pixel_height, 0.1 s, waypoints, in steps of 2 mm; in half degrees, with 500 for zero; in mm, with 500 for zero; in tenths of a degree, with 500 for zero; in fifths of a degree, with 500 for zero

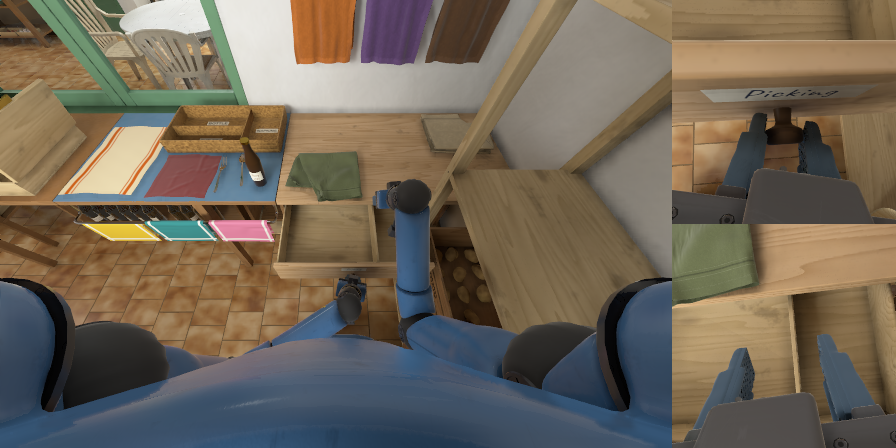R 155 572 446, -4 81 59, 100 0 7, 55. L 64 841 277, 13 79 60, 98 0 -21, 29. Base. Head 0 58. Camera 1539, 0 85 53, 100 0 0

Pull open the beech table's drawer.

R384199483500500500500 L352283349493502501494 B500500500 E499500
